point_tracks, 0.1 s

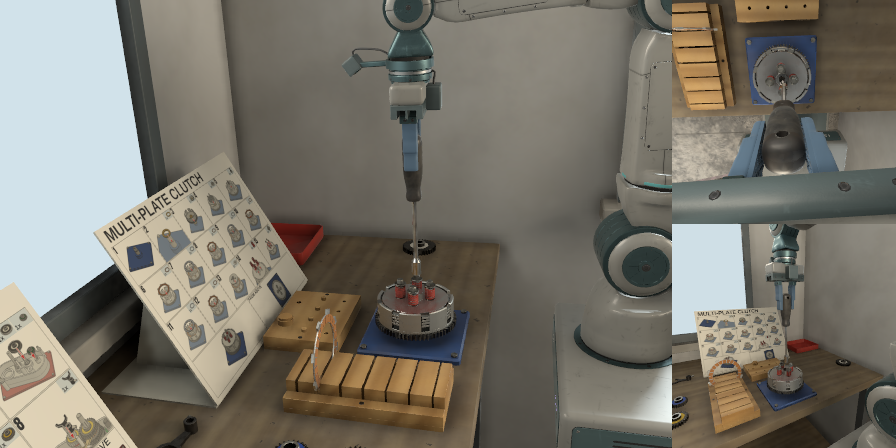R 117 -99 1034, 7 93 35, 22 -36 91, 31. Base. Camera 1402, -6 -93 -35
0: (409.3, 78.7, 0.992)
1: (409.6, 162.8, 1.011)
2: (413.5, 153.7, 1.058)
base: (0.000, 0.000, 0.000)

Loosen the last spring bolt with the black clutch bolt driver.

0: (410.2, 78.0, 0.998)
1: (408.6, 158.6, 1.034)
2: (416.1, 155.4, 1.048)
